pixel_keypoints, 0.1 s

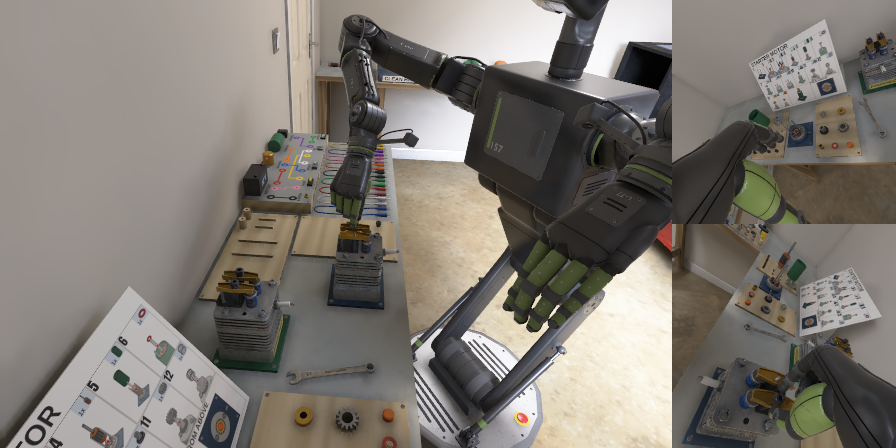R 45 -10 861, -3 83 55, -32 52 -79, 9, tips 15 30 124, 15 64 126, 7 44 70, -10 41 64, -21 39 58. L 253 78 451, -2 82 56, 90 -23 36, 96, tips 15 12 123, 21 -106 124, 4 -106 125, -13 -107 122, -28 -104 102. Base. Camera 652, 2 -83 -56

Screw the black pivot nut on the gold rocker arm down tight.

R522419500520486503518499496t500500500i500500500m500500502r500499503l500500501 L754468500
